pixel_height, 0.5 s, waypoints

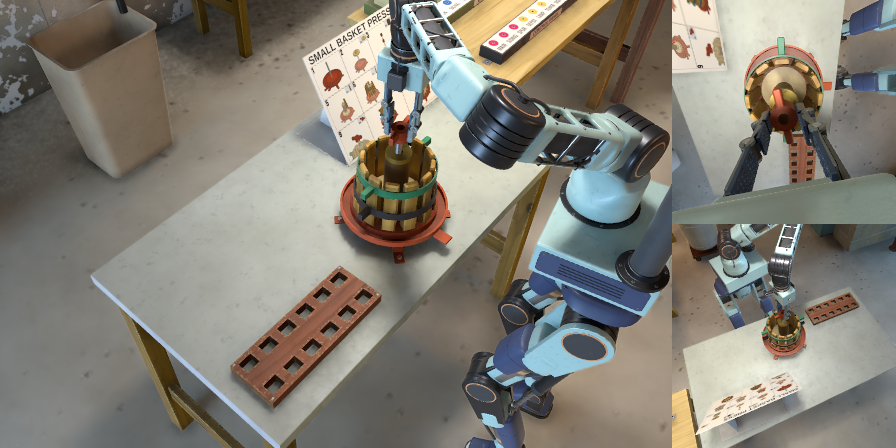R 128 890 1030, 0 100 0, 88 0 -48, 39. Base. Camera 1176, 0 76 65, 100 1 0

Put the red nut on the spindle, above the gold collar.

R399135263500504500462
